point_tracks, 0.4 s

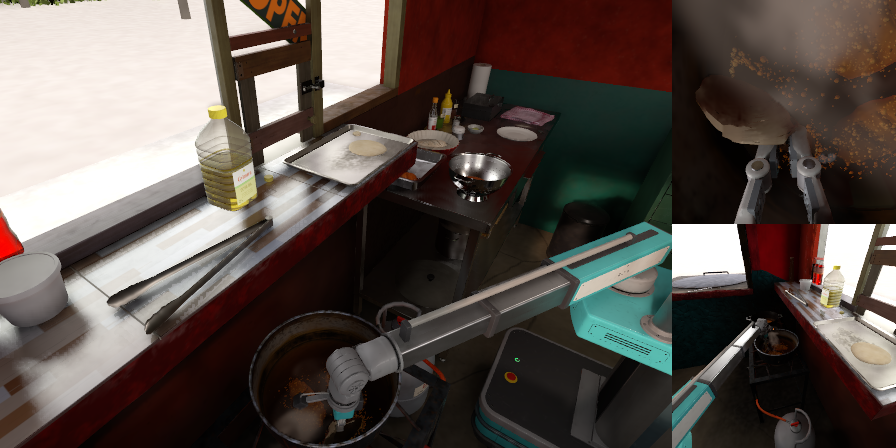R 7 450 853, -7 82 56, -17 -57 81, 6. Camera 1628, 0 -82 -57
0: (342.8, 391.5, 0.785)
1: (339.2, 427.4, 0.842)
2: (337.2, 416.2, 0.863)

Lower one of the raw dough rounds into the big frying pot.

0: (347.3, 384.0, 0.798)
1: (337.0, 421.2, 0.850)
2: (334.9, 409.4, 0.873)
